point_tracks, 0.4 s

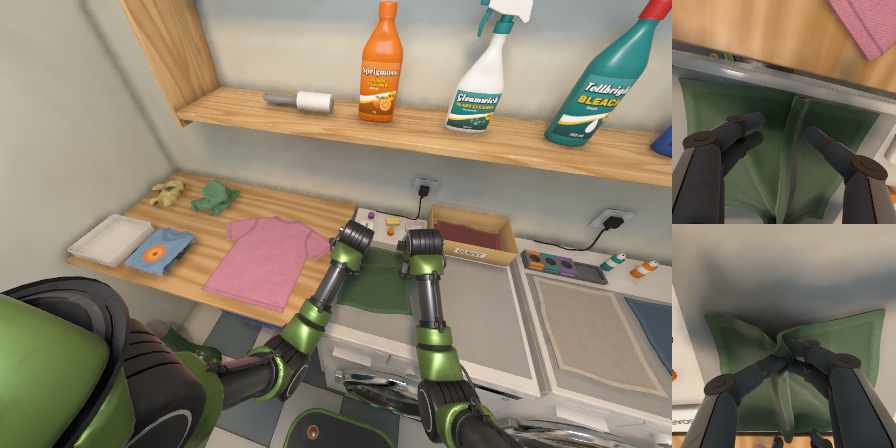R 231 150 823, -1 68 73, -18 72 -67, 0, tips 0 -6 141, 12 9 144, -12 8 144. L 63 137 844, 0 69 73, 15 -72 68, 44, tips 0 31 145, 12 -30 147, -12 -30 147. Base. Camera 757, 0 -69 -73
0: (412.1, 245.7, 0.735)
1: (403.7, 265.2, 0.829)
2: (403.8, 270.2, 0.816)
3: (0.000, -0.006, 0.141)
4: (0.012, 0.009, 0.144)
5: (-0.012, 0.008, 0.144)
10: (355.3, 240.6, 0.757)
11: (354.1, 255.1, 0.866)
12: (352.2, 270.5, 0.822)
13: (0.000, 0.031, 0.145)
14: (0.012, -0.030, 0.147)
15: (-0.012, -0.030, 0.147)
base: (0.000, 0.000, 0.000)

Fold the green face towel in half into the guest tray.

3: (0.000, 0.014, 0.128)
4: (0.012, -0.011, 0.135)
5: (-0.012, -0.011, 0.134)
10: (355.1, 244.1, 0.770)
11: (353.9, 257.9, 0.879)
12: (352.1, 273.3, 0.835)
13: (0.000, 0.032, 0.145)
